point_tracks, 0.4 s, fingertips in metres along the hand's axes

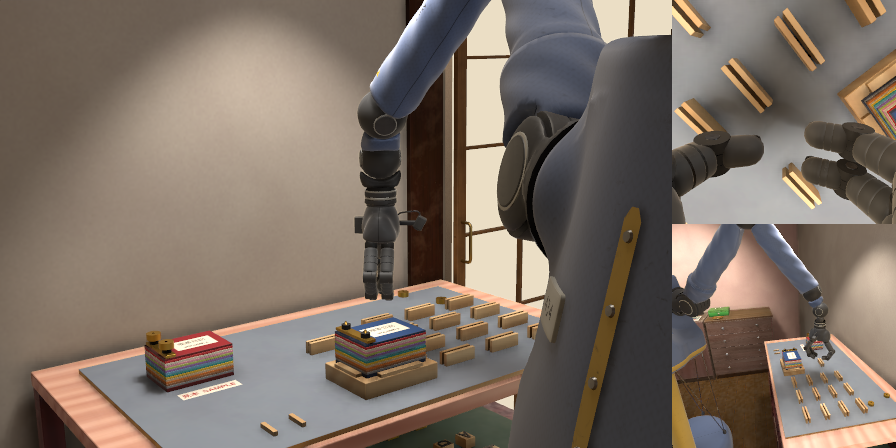R 88 137 1556, 2 98 18, -14 18 -97, 29, tips 0 -27 159, 15 25 160, -15 25 160. Base. Camera 552, -2 -98 -20
0: (380.0, 232.9, 1.535)
1: (381.9, 290.8, 1.580)
2: (379.7, 297.7, 1.532)
3 thumb: (0.000, -0.027, 0.159)
4 index: (0.015, 0.025, 0.160)
5 middle: (-0.015, 0.025, 0.160)
base: (0.000, 0.000, 0.000)

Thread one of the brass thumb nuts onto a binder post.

0: (387.9, 229.6, 1.635)
1: (382.2, 284.4, 1.679)
2: (395.1, 289.8, 1.637)
